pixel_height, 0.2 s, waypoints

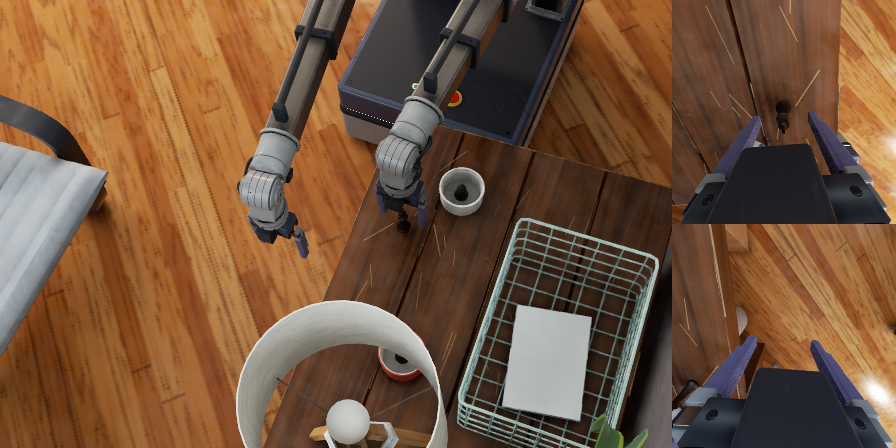R -277 1583 690, 0 100 0, -91 0 42, 80. L -40 1583 743, 0 100 0, -91 0 42, 70. Camera 1636, -10 90 42, 99 11 0

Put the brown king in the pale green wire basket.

R283245048 L402215048
